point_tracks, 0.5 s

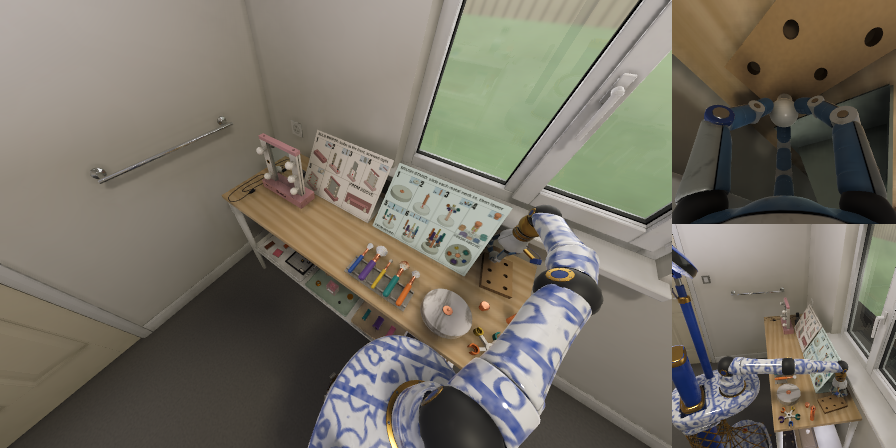R 627 119 880, 1 56 83, -99 -11 9, 28, tips 0 -22 146, 19 11 146, -20 11 146. Base. Head 22 50. Camera 805, 0 -64 -77
0: (514.7, 238.0, 0.780)
1: (501.2, 254.1, 0.877)
2: (488.2, 252.5, 0.882)
3: (0.000, -0.022, 0.146)
4: (0.019, 0.011, 0.146)
5: (-0.020, 0.011, 0.146)
base: (0.000, 0.000, 0.000)
head: (0.385, 0.871)

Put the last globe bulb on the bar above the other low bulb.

0: (523.1, 229.9, 0.745)
1: (505.8, 247.3, 0.844)
2: (496.6, 246.2, 0.847)
3: (0.000, -0.012, 0.142)
4: (0.006, 0.003, 0.140)
5: (-0.006, 0.004, 0.139)
